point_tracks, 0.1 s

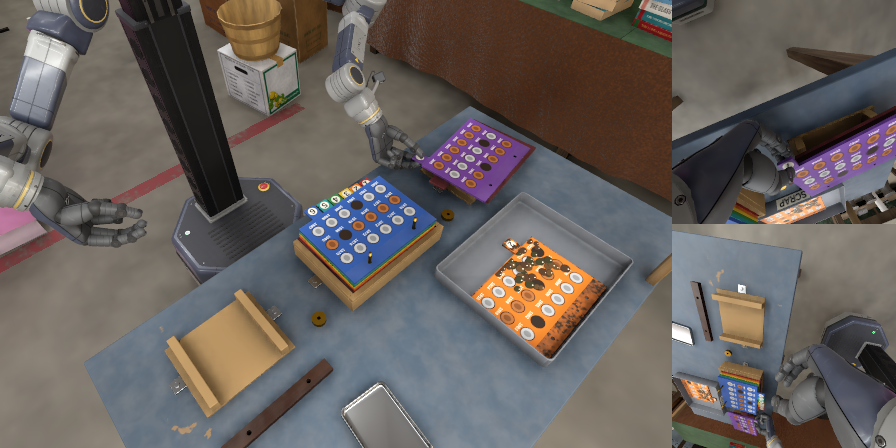R -319 -4 665, 96 -4 27, -18 64 75, 19, tips 15 30 124, 24 64 125, 6 64 125, -10 40 66, -22 40 59. L 191 -157 980, 85 48 -19, 12 -54 -83, 7, tips 15 -36 124, 24 -57 126, 7 -59 125, -10 -40 66, -22 -39 60. Base. Camera 727, -2 -62 -79
0: (47.4, 223.7, 0.633)
1: (131.8, 212.4, 0.651)
2: (136.2, 228.3, 0.680)
3: (0.015, 0.030, 0.124)
4: (0.024, 0.064, 0.125)
5: (0.006, 0.064, 0.125)
6: (-0.010, 0.040, 0.066)
7: (-0.022, 0.040, 0.059)
10: (372.0, 133.3, 1.004)
11: (418.3, 152.1, 0.969)
12: (415.1, 159.9, 0.992)
13: (0.015, -0.036, 0.124)
14: (0.024, -0.057, 0.126)
15: (0.007, -0.059, 0.125)
16: (-0.010, -0.040, 0.066)
17: (-0.022, -0.039, 0.060)
base: (0.000, 0.000, 0.000)

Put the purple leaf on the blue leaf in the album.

3: (0.015, 0.029, 0.124)
4: (0.024, 0.065, 0.125)
5: (0.007, 0.064, 0.125)
10: (370.9, 134.8, 1.010)
11: (417.2, 150.9, 0.968)
12: (415.2, 158.1, 0.988)
13: (0.015, -0.040, 0.124)
14: (0.024, -0.057, 0.125)
16: (-0.010, -0.041, 0.065)
